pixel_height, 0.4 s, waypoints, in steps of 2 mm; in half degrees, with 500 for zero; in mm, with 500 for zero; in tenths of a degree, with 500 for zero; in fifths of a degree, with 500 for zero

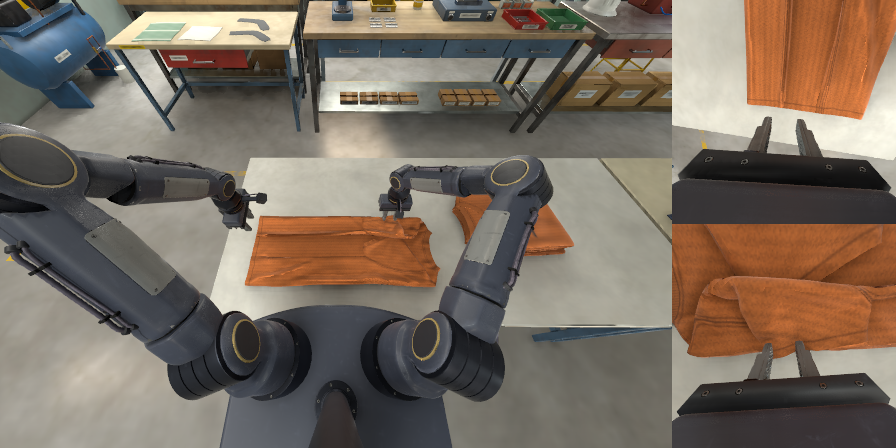R 213 756 503, 0 100 0, -100 0 0, 32. L -287 637 404, 1 99 14, -1 14 -99, 35. Base. Head 0 58. Camera 1579, 0 85 53, 100 0 0

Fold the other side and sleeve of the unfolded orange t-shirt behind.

R389217410500500500500 L248221471 B500500500 E499500
